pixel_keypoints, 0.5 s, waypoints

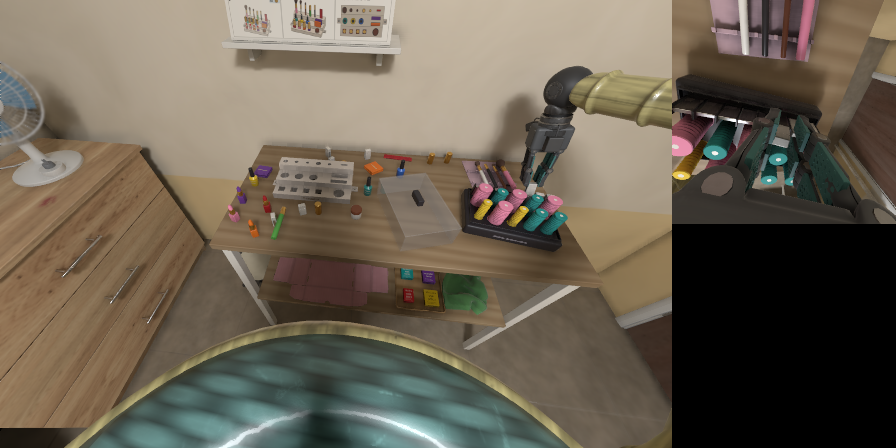R 573 -136 709, 12 80 59, 95 9 -31, 21. Camera 581, 0 -64 -77

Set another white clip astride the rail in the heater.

R723382474689436499700438509
